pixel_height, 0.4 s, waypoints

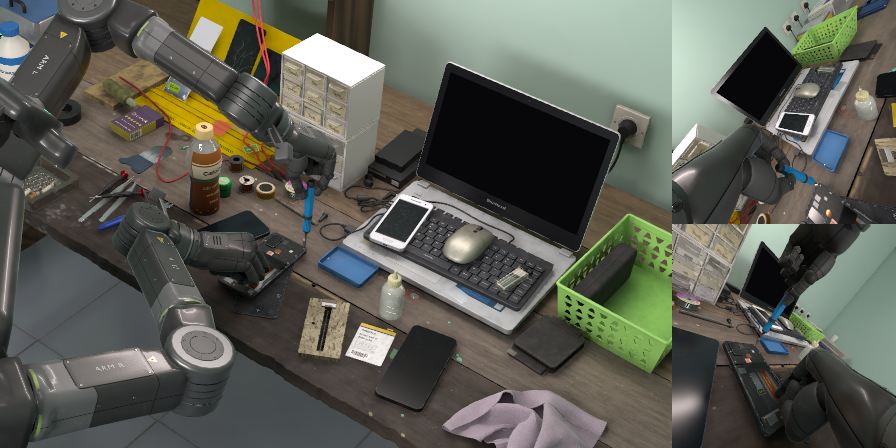R -51 1246 1375, 40 91 13, 90 -42 12, 0, tips 21 44 80, 17 48 125, 6 44 75, -10 40 66, -22 39 60. L 38 1127 1466, 2 100 6, -91 4 -41, 3, tips 16 -34 124, 16 -58 125, 7 -45 62, -10 -43 56, -22 -42 51. Camera 1264, 4 63 77, 100 -7 0

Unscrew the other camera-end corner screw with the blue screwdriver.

R251277019t500500500i499500500m500500500r500500500l500500500 L309189136501397500497t502487496i502513495m500501501r500500500l500500500
